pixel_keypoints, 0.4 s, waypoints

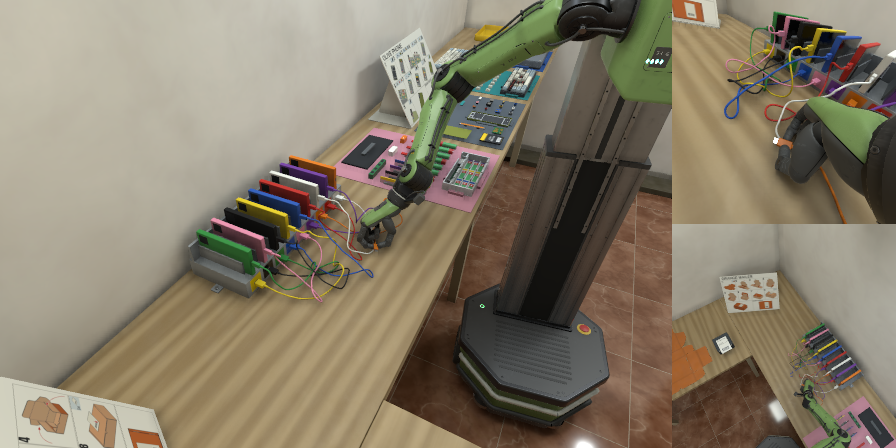R 108 70 1168, 3 95 33, -100 2 3, 0, tips 17 36 106, 18 59 108, 6 44 64, -10 43 56. Base. Camera 789, -2 -78 -63

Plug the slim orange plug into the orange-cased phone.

R539466491542530491535530491t501505498i501495498m500500499r500500500 B500500500
